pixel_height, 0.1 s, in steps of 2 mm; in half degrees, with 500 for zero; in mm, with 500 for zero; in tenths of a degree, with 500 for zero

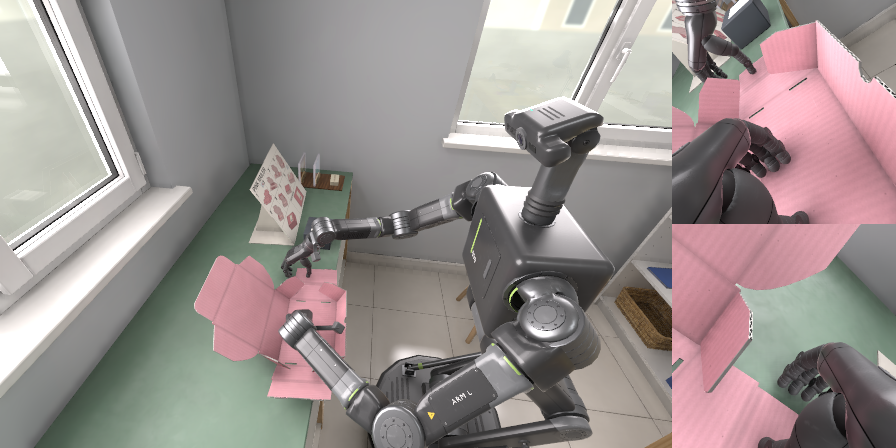R -111 853 797, 7 100 -1, -100 8 4, 53, tips 15 13 125, 21 81 125, 4 81 126, -13 81 121, -28 83 109. L -64 854 543, 0 100 0, 7 1 -100, 50, tips 15 -15 124, 21 -80 125, 4 -80 125, -13 -81 121, -27 -83 109. Base. Camera 1611, 2 61 79, 100 -3 0

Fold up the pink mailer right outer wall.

R301274377501501501499t500500500i500501500m500500500r500500500l500500500 L305336377500500500501t500500500i500500500m500500500r500500500l500500500 B500500500
